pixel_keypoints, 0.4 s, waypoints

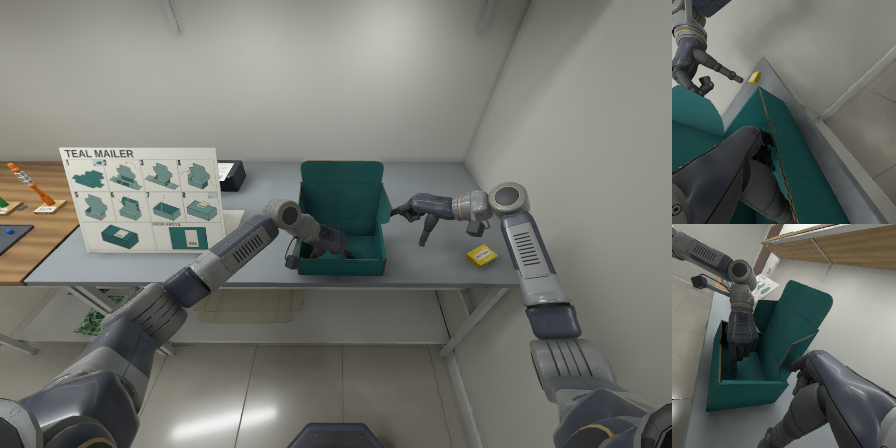R 183 10 668, -38 58 72, -75 -65 13, 71, tips 15 -12 123, 13 103 124, 6 43 74, -10 40 66, -22 39 59. L -10 101 725, -1 54 84, -100 0 -2, 74, tips 15 14 122, 14 -107 123, 6 -44 74, -10 -40 66, -22 -39 59. Base. Camera 1397, 0 -71 -71

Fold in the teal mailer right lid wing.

R576465473561527478538483501t500500500i504504499m500500500r500500500l500501500 L497524511481553507509554509t501497501i505508503m499500500r500500500l501500500 B500500500
